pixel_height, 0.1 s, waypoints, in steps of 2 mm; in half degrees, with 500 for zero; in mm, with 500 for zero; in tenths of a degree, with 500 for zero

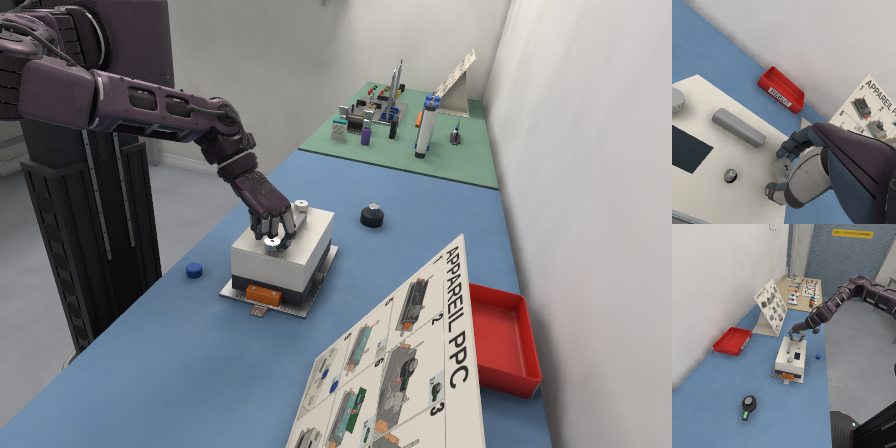R -68 383 588, 0 100 0, 91 0 -42, 32, tips 13 19 104, 20 62 105, 4 64 106, -9 34 55, -18 33 50. Base. Camera 1358, 6 50 86, 99 -11 0

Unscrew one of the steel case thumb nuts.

R282239487500497500495t500499500i500496499m501495500r500500500l500500499 B500500500
